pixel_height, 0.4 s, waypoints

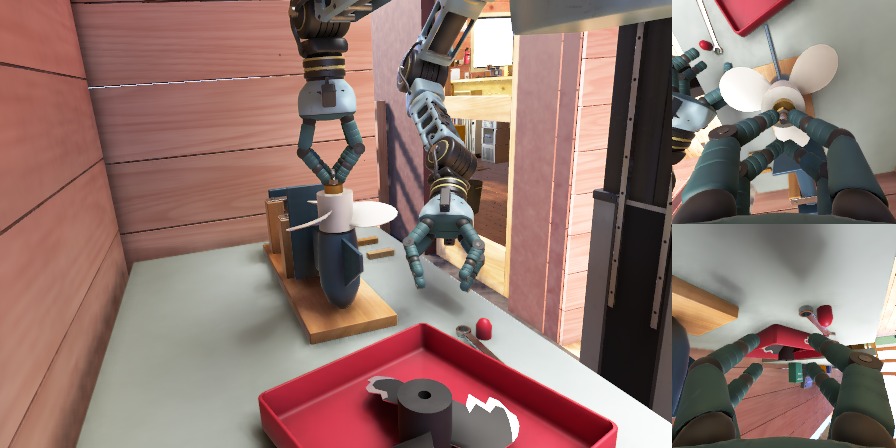R 138 279 630, -23 64 -73, 95 0 -30, 50, tips 19 -33 131, 19 33 131, -19 33 131, -19 -33 131. L -15 122 683, 0 100 0, -100 0 -5, 7, tips 19 11 131, 19 -12 130, -19 -6 128, -19 6 128. Base. Camera 355, -2 29 96, 100 7 0

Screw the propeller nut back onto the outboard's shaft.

R441275077500500500501t500500500i500500500m500500500r500500500 L338171233501561500493t500501500i500499500m500499500r500501500 B500500500
